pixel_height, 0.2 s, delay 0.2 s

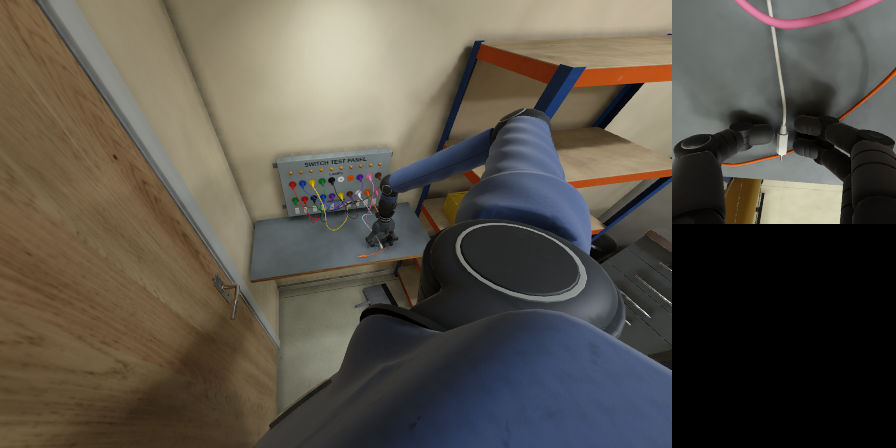R 225 913 715, 1 100 -7, 98 0 21, 21, tips 0 -23 159, 15 20 159, -15 22 160. Base. Head -44 46. Camera 916, 0 73 69, 100 0 0

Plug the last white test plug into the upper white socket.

R379243002500500500497t500504500i500498502m500496500 B500500500
